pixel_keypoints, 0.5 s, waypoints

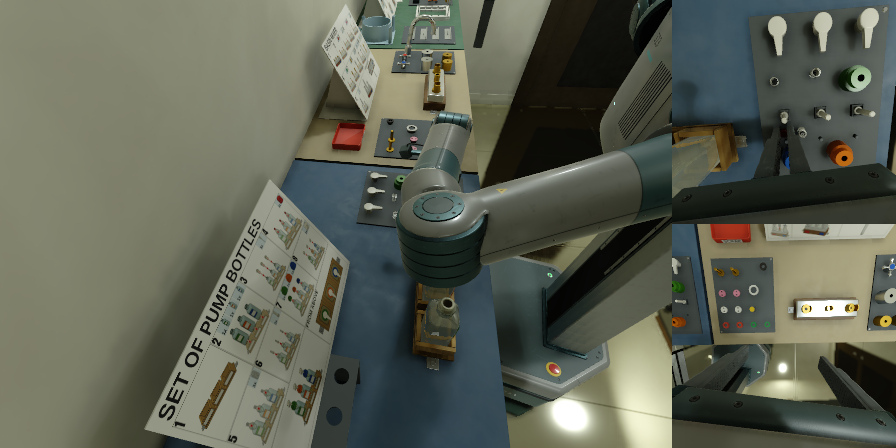R 438 -575 944, 7 64 76, 36 -73 58, 128. L 253 -27 839, 7 64 77, 14 -77 63, 12. Base. Camera 662, -7 -64 -77

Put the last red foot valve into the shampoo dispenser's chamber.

R655146500640230500645203500 L602424477594472475594481484 B500500500
